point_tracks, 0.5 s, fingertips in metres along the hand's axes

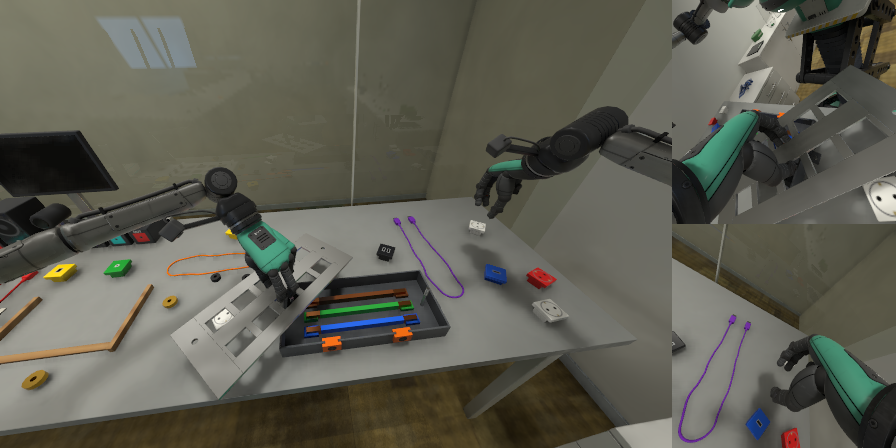R 353 -40 521, 1 78 62, 10 -62 78, 33, tips 15 23 125, 24 71 125, 7 71 125, -10 40 66, -21 39 60. L -123 131 453, 4 80 59, -81 -32 49, 27, tips 15 -27 124, 23 -69 125, 6 -69 125, -10 -43 56, -22 -42 51. Base. Head 5 29. Camera 1280, -1 -79 -61
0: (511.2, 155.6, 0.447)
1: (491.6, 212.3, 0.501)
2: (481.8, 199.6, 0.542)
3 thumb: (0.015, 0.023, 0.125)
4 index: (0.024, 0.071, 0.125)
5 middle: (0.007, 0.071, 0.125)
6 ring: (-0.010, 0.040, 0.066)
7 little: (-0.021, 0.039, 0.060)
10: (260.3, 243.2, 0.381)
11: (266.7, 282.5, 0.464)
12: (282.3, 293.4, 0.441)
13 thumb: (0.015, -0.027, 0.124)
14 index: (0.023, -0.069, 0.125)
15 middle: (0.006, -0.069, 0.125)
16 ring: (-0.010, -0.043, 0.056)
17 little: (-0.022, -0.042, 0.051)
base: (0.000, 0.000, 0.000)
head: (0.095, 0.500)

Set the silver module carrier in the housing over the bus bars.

0: (511.6, 155.7, 0.447)
1: (491.9, 212.4, 0.500)
2: (482.0, 199.6, 0.542)
10: (331.4, 236.5, 0.376)
11: (330.6, 276.9, 0.459)
12: (336.2, 289.0, 0.435)
13 thumb: (0.017, -0.054, 0.114)
14 index: (0.022, -0.055, 0.122)
15 middle: (0.005, -0.056, 0.120)
16 ring: (-0.010, -0.042, 0.056)
17 little: (-0.021, -0.042, 0.051)
